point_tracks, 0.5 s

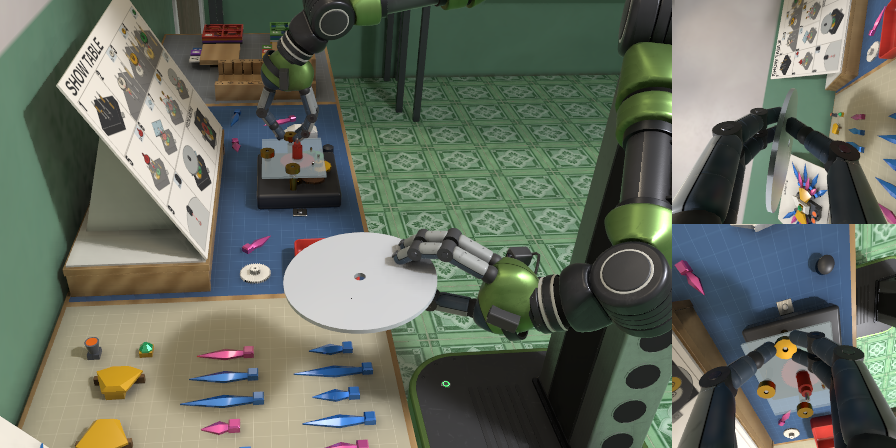R -84 -166 1226, -1 83 56, 100 5 -7, 14, tips 0 -17 144, 12 14 146, -12 15 146. L 80 38 751, -91 -36 20, -18 78 60, 0, tips 0 9 144, 12 -7 146, -12 -7 146. Base. Camera 625, 2 -83 -56
0: (286.4, 68.0, 1.159)
1: (279.4, 131.0, 1.227)
2: (297.9, 131.8, 1.225)
3: (0.000, -0.017, 0.144)
4: (0.012, 0.014, 0.146)
5: (-0.012, 0.015, 0.146)
10: (510.9, 299.5, 0.727)
11: (404.7, 264.4, 0.757)
12: (409.1, 250.9, 0.745)
13: (0.000, 0.009, 0.144)
14: (0.012, -0.007, 0.146)
15: (-0.012, -0.007, 0.146)
base: (0.000, 0.000, 0.000)

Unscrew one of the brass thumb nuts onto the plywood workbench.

0: (287.1, 66.1, 1.158)
1: (278.2, 127.9, 1.230)
2: (299.2, 131.6, 1.219)
3: (0.000, -0.021, 0.145)
4: (0.012, 0.018, 0.147)
5: (-0.012, 0.018, 0.147)
10: (510.9, 299.5, 0.727)
11: (404.8, 264.3, 0.757)
12: (409.2, 250.8, 0.745)
13: (0.000, -0.016, 0.131)
14: (0.012, 0.019, 0.129)
15: (-0.012, 0.017, 0.132)
